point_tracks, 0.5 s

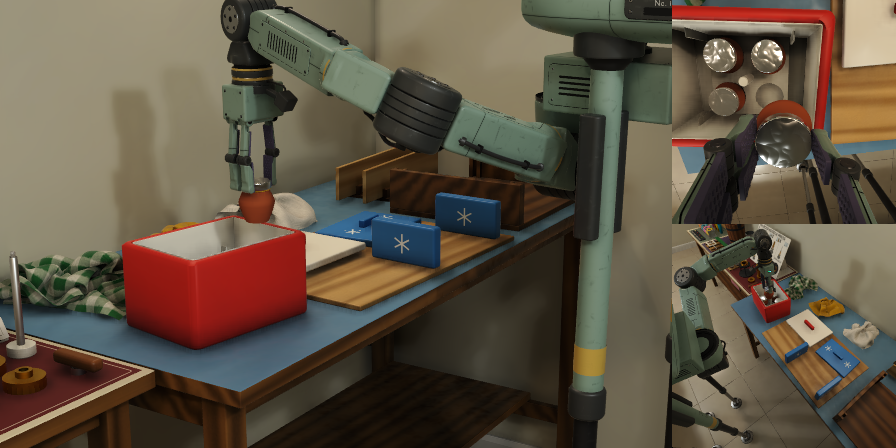R -125 -74 1753, 2 97 26, 67 -20 71, 47. Base. Camera 596, -2 -97 -25
0: (252.3, 99.6, 1.722)
1: (239.5, 179.5, 1.729)
2: (270.3, 172.2, 1.777)
base: (0.000, 0.000, 0.000)

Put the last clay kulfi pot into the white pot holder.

0: (241.4, 101.8, 1.702)
1: (228.7, 182.3, 1.711)
2: (258.5, 175.7, 1.754)
